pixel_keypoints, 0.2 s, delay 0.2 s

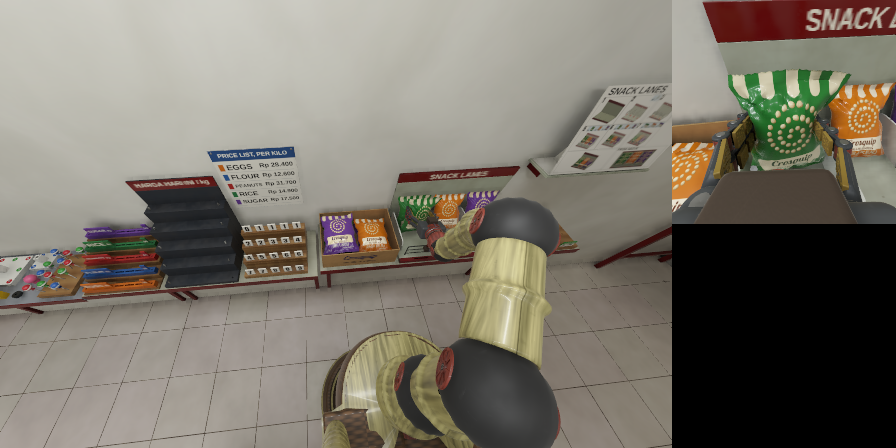R 367 -54 994, 1 -51 86, 100 -1 -2, 83. Base. Head -6 53. Camera 1789, 0 -60 -80

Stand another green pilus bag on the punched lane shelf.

R585507543568488541588488539 B500500500
